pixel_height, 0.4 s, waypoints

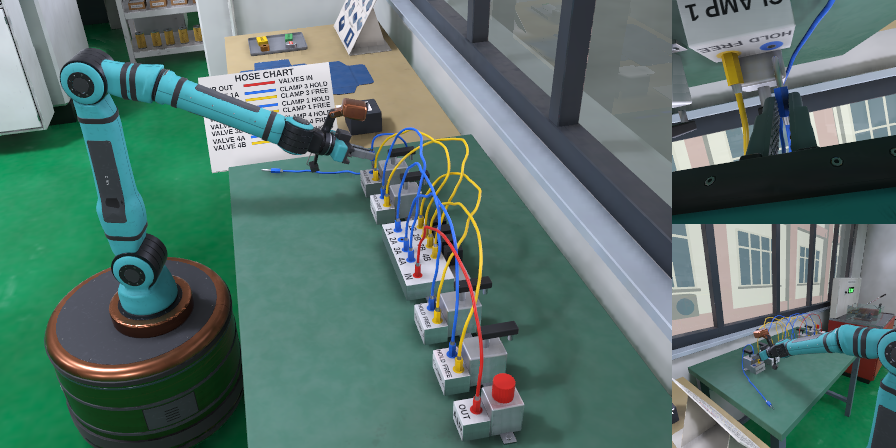R 32 896 1687, 85 44 27, -30 0 95, 11. Base. Camera 1001, -4 55 83, 100 7 0

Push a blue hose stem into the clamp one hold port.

R368155099499500499489 B500500500
